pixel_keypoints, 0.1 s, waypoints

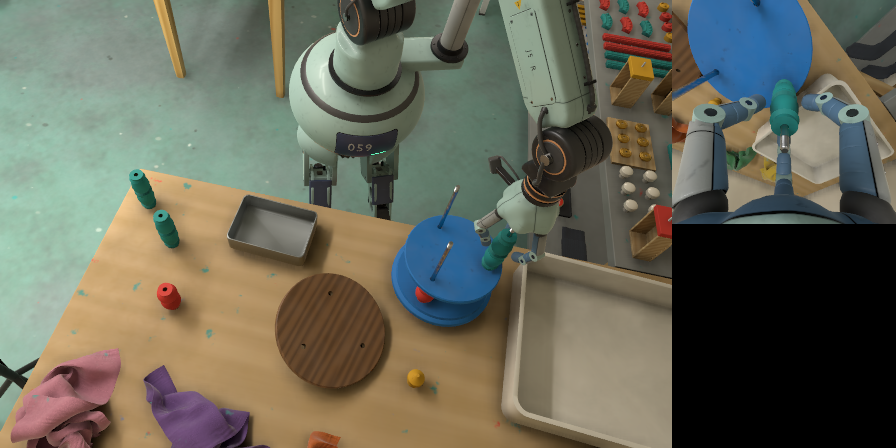R 298 29 876, -6 52 85, 100 3 5, 48, tips 0 -32 146, 27 16 147, -28 16 146. Base. Camera 962, 6 -52 -85

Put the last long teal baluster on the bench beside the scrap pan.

R689478521643530519683532519t500500500i500500499m500500500 B499500500
